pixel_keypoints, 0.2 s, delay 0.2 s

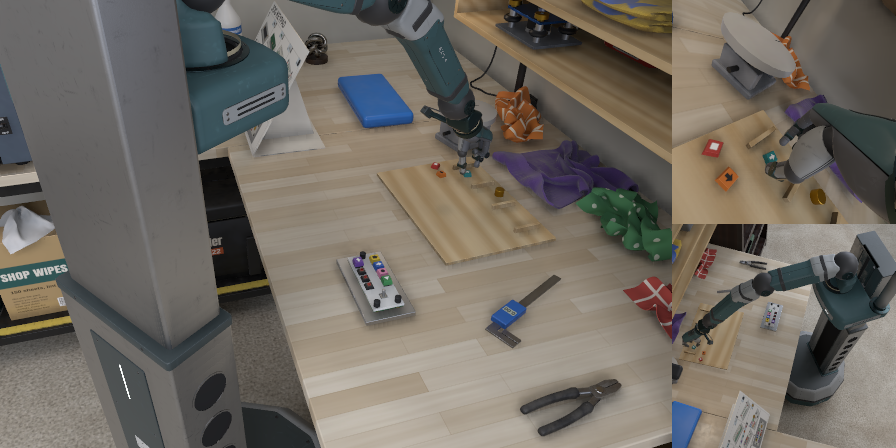R 323 -141 1424, -4 78 62, 79 -35 49, 19, tips 15 23 125, 15 71 125, 6 43 74. Base. Camera 761, 2 -81 -59

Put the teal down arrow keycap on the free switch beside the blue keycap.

R623343515629417496634404506t500500500i500500500m500500500 B500500500
